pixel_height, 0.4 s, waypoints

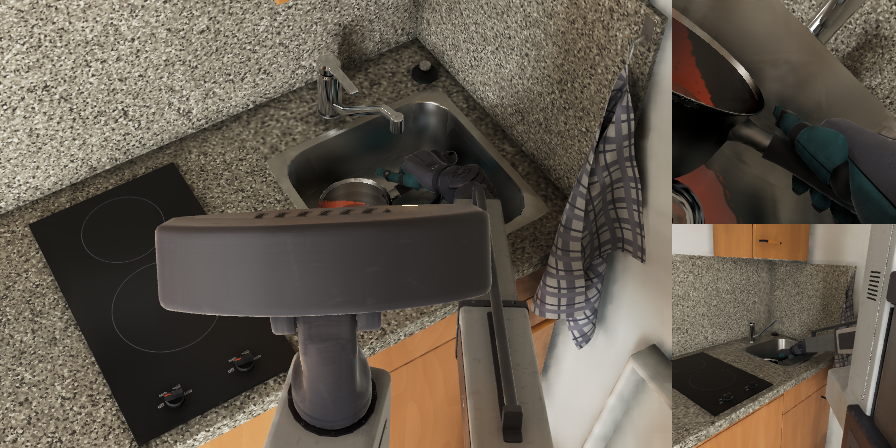R 104 1529 1268, -13 96 27, -51 -29 81, 0, tips 64 97 79, 21 35 73, 5 31 67, -11 28 62, -27 33 63. Camera 1541, -2 79 61, 100 3 0

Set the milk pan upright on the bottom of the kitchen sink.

R411189010499500500500t499499500i502551536m500555548r497557549l494543533
